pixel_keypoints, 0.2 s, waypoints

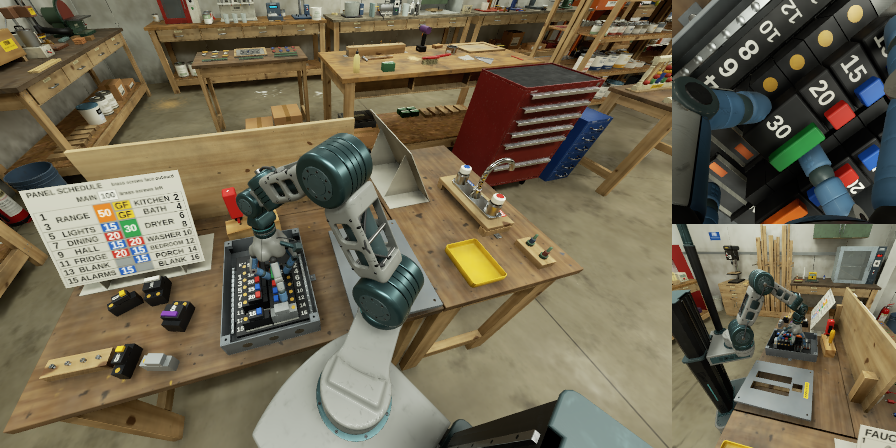R -181 149 779, 6 80 60, -93 26 -26, 33, tips 0 -26 156, 98 0 156, 0 26 156, -97 0 156. Base. Head -43 46. Camera 748, 0 -70 -72

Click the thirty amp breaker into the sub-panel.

R432528499447569497434575502t500504498i500500500m500494497r500500500 B500500500 E500500
